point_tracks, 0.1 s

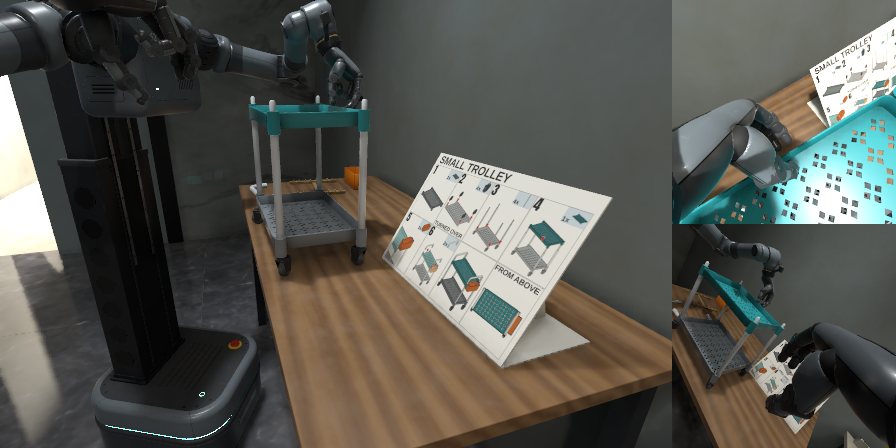R -223 -185 468, 26 74 62, 59 -63 50, 50, tips 17 13 123, 27 80 125, 6 80 125, -13 40 66. L 14 -317 954, -22 97 1, -93 -21 -30, 26, tips 17 -26 124, 25 -68 125, 6 -68 124, -13 -41 66. Base. Camera 413, 0 -94 -35
0: (98.1, -31.7, 0.394)
1: (136.7, 90.5, 0.451)
2: (182.4, 66.7, 0.486)
3: (0.017, 0.013, 0.123)
4: (0.027, 0.080, 0.125)
5: (0.006, 0.080, 0.125)
6: (-0.013, 0.040, 0.066)
10: (350.7, 56.4, 0.953)
11: (332.2, 98.7, 0.947)
12: (348.5, 104.2, 0.961)
13: (0.017, -0.026, 0.124)
14: (0.025, -0.068, 0.125)
15: (0.006, -0.068, 0.124)
16: (-0.013, -0.041, 0.066)
base: (0.000, 0.000, 0.000)

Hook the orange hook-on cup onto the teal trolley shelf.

0: (98.0, -31.7, 0.394)
1: (136.7, 90.5, 0.451)
2: (182.3, 66.8, 0.486)
3: (0.016, 0.013, 0.123)
4: (0.026, 0.080, 0.125)
6: (-0.013, 0.041, 0.066)
10: (351.8, 46.4, 0.948)
11: (332.8, 88.8, 0.942)
12: (349.8, 94.6, 0.956)
13: (0.017, -0.025, 0.124)
15: (0.006, -0.069, 0.124)
